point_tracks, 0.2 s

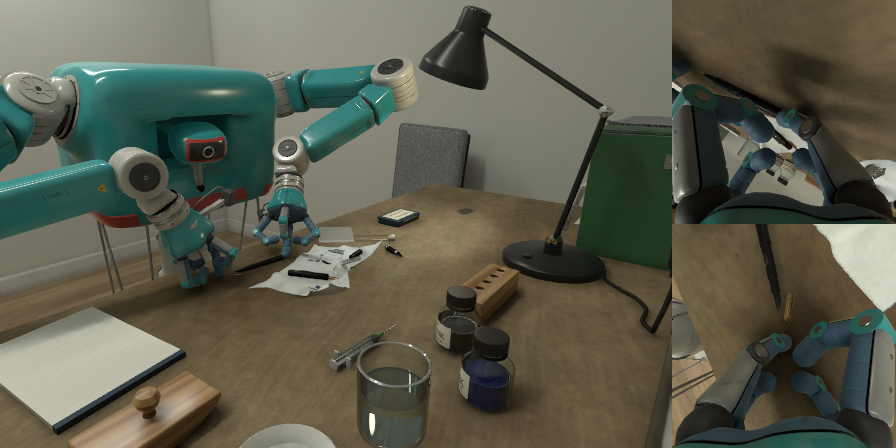R -203 83 734, 38 73 57, -24 67 -70, 5, tips 0 0 123, 19 0 91, 0 19 91, -19 0 91. L -97 54 818, -1 91 -41, -1 41 91, 6, tips 0 0 123, 20 0 91, 0 -19 91, -19 0 91. Camera 315, -1 -95 -31
0: (175.4, 220.0, 0.666)
1: (219.8, 265.9, 0.743)
2: (213.3, 277.1, 0.725)
3: (0.000, 0.000, 0.123)
4: (0.019, 0.000, 0.091)
5: (0.000, 0.019, 0.091)
6: (-0.019, 0.000, 0.091)
10: (287.9, 195.7, 0.867)
11: (284.8, 253.7, 0.830)
12: (283.4, 249.0, 0.807)
13: (0.000, 0.000, 0.123)
14: (0.020, 0.000, 0.091)
15: (0.000, -0.019, 0.091)
16: (-0.019, 0.000, 0.091)

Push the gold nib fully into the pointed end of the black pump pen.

0: (175.2, 217.9, 0.665)
1: (219.5, 264.4, 0.742)
2: (213.3, 275.1, 0.725)
3: (0.000, 0.001, 0.123)
10: (288.6, 194.2, 0.868)
11: (285.6, 252.1, 0.831)
12: (284.2, 247.4, 0.807)
15: (0.000, -0.020, 0.091)
16: (-0.020, 0.000, 0.091)
